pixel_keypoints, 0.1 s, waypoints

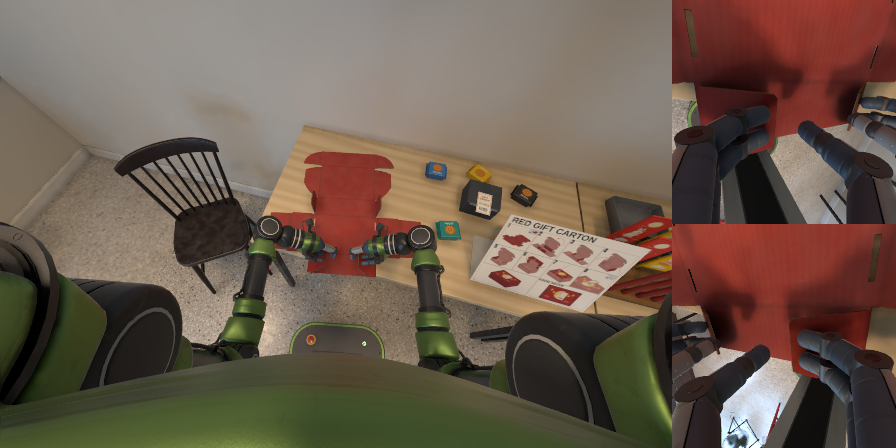R 79 115 883, -43 38 82, 90 25 36, 25, tips 0 -21 145, 12 21 146, -12 21 147. L -33 108 886, 43 43 79, 90 -13 -42, 25, tips 0 22 146, 12 -21 146, -12 -20 146. Base. Camera 1700, 0 -45 -90

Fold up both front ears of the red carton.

R539537526513550521522553518t500499501i500500500m500499500 L473530526497548520488550517t500500500i500501500m500500501 B500500500
